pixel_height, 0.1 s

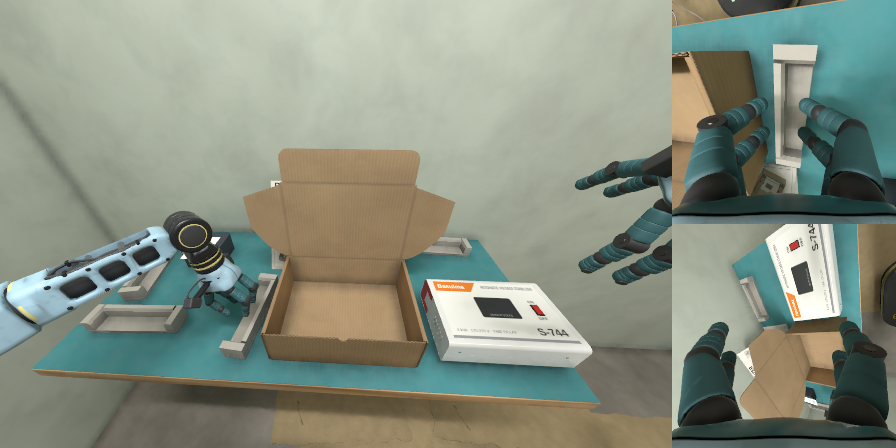R 357 169 244, 3 87 50, -38 47 -80, 112, tips 19 -66 131, 19 66 131, -19 66 131, -19 -66 131. L -232 464 332, 20 98 -2, -97 20 13, 31, tips 19 23 131, 19 -25 131, -19 -25 131, -19 24 131. Base. Head 3 34. Camera 569, 0 57 82, 100 0 0

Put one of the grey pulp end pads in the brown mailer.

R604223400t500500500i500500500m500500500r500500500 L245312073500501500496t500500501i500501500m500501500r500499500 B500500500 E501500
